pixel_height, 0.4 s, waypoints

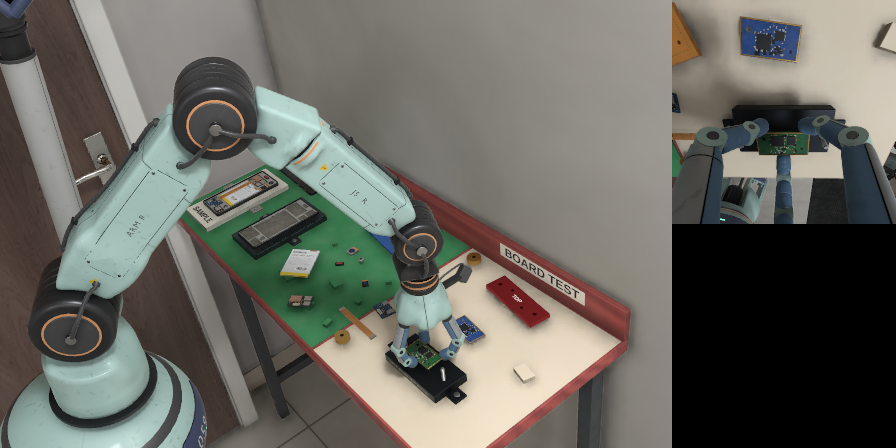R -8 915 850, -2 100 0, 8 0 -100, 43, tips 0 -28 146, 25 13 145, -28 16 146. Base. Camera 959, -11 59 80, 98 18 0

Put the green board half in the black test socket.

R427352036500500500486t500502499i496501500m506497498
